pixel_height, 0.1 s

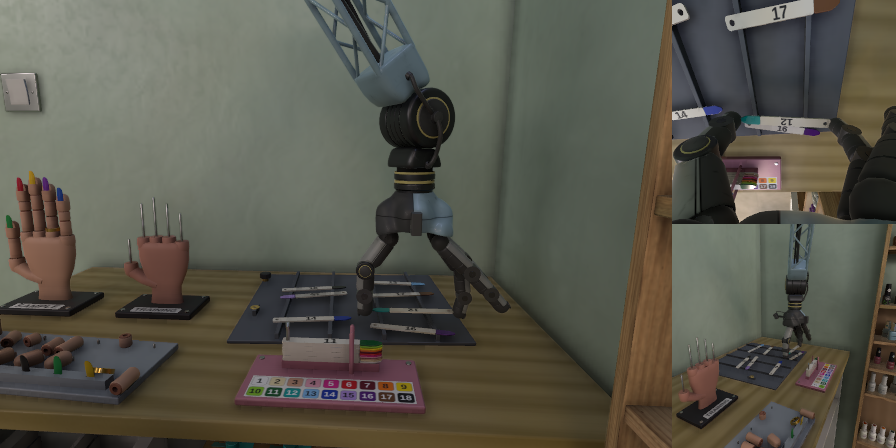R 118 234 598, 1 100 0, 99 -1 -12, 122, tips 0 -72 179, 30 125 156, 0 73 179, -30 126 155. Base. Camera 284, 0 18 98, 100 0 0

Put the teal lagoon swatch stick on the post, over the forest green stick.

R403290075500457500485t500505501i500500500m500495501r500500500 B500500500
